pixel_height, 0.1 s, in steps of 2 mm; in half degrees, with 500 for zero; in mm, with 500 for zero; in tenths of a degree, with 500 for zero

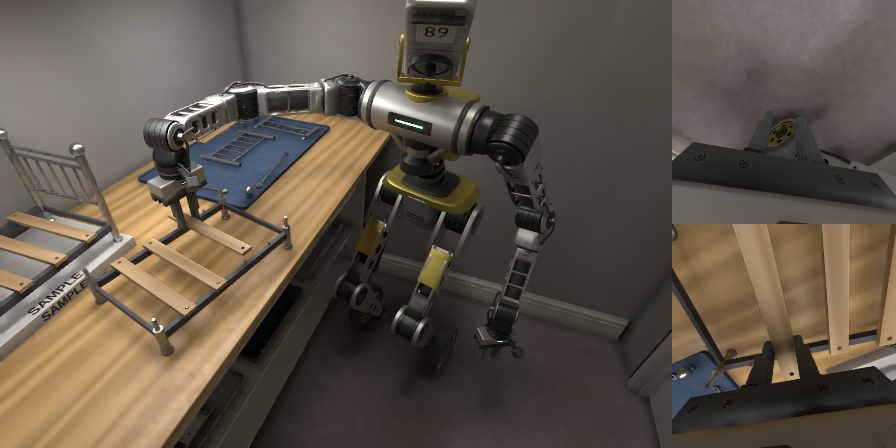R -340 533 702, -1 100 0, -56 0 -83, 28. L 491 1080 703, 0 100 0, -99 0 -12, 30. Base. Camera 1430, 0 62 79, 100 0 0

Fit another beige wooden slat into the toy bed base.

R188224444500500499472 L486354175 B500500500
